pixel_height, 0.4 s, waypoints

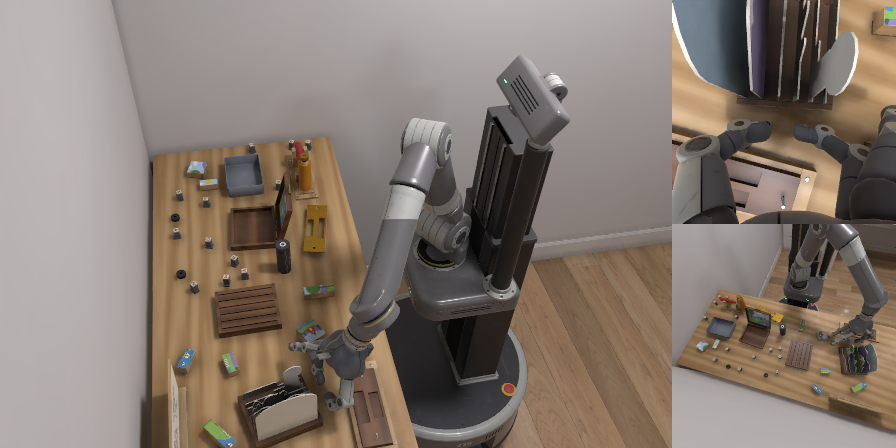R -18 1399 864, -39 91 -13, -42 -5 91, 25, tips 0 -28 157, 30 123 158, 0 21 158, -30 122 159. Base. Camera 1433, 1 71 71, 100 -1 0

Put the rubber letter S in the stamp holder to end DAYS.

R317372078492498499503t500501501i500501499m500503502r500502498 B500500500
